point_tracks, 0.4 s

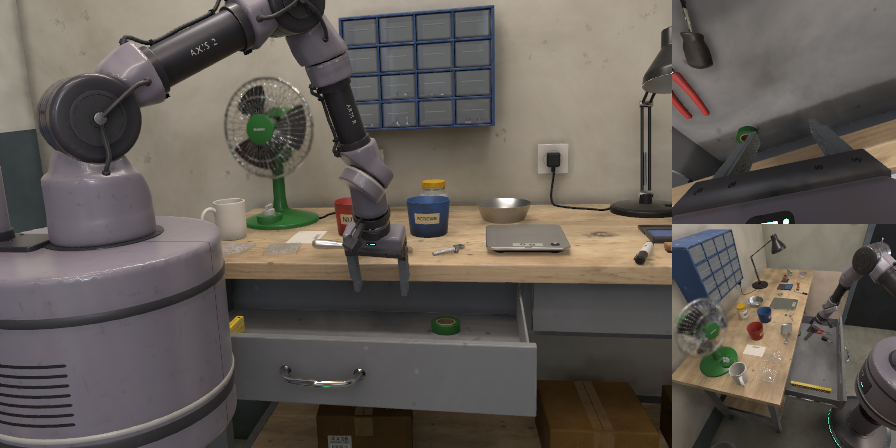R 90 123 1275, 14 78 61, -95 -6 30, 84. Camera 520, -6 -98 -21
0: (373.8, 238.6, 1.202)
1: (405.9, 287.2, 1.259)
2: (355.0, 282.5, 1.290)

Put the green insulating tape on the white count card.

0: (421.2, 265.5, 1.188)
1: (452.0, 300.4, 1.268)
2: (399.8, 297.1, 1.294)
